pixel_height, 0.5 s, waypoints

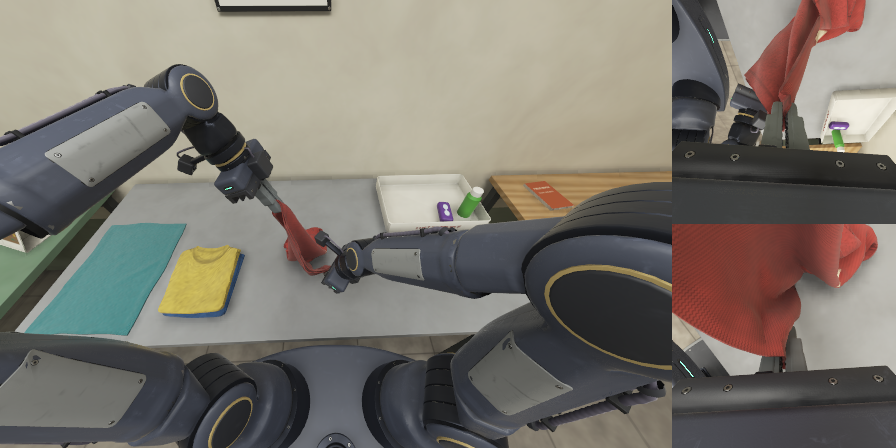R -17 560 292, -36 88 30, 48 -10 87, 3. L -124 332 330, 39 92 1, 9 -5 99, 3. Base. Head 0 50. Camera 709, 0 77 64, 100 0 0

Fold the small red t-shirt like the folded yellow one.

R345255222500490482502 L264194407504496503503 B500500500 E500499
